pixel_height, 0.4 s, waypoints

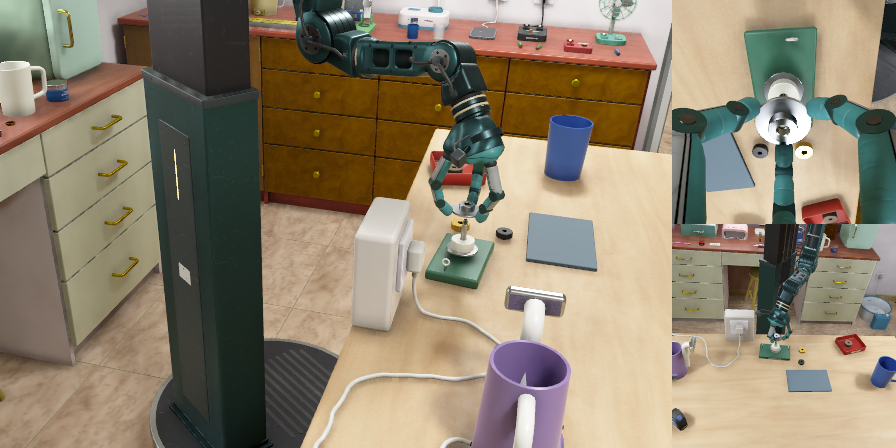R 233 526 1097, 0 100 0, -57 0 82, 47, tips 0 -33 152, 27 16 152, -27 15 152. Base. Camera 638, 1 46 89, 100 -2 0

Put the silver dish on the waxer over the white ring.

R464215094500500500485t500506498i493496497m508495498 B500500500
